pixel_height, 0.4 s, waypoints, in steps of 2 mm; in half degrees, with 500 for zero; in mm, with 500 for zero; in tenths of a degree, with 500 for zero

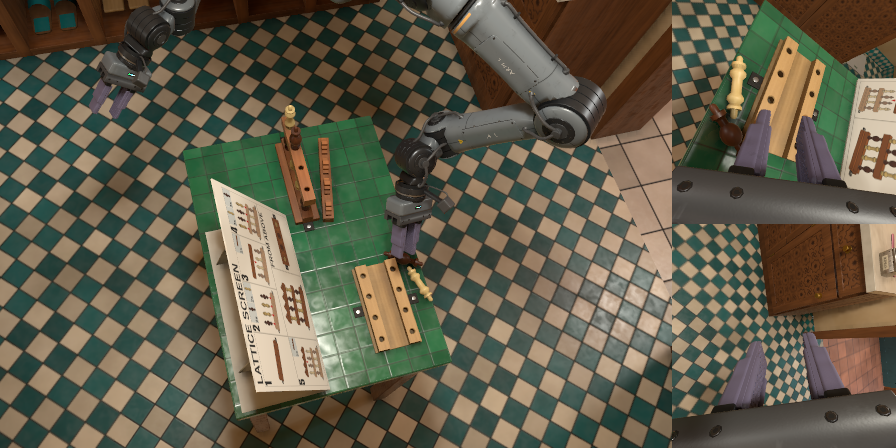R -410 1182 749, -52 67 -53, -67 -71 -23, 38. L 252 1240 461, -2 71 -71, -82 -42 -40, 28. Base. Camera 2156, 8 92 38, 100 -8 0

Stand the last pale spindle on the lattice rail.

R104108487 L425272442511483451500 B500500500
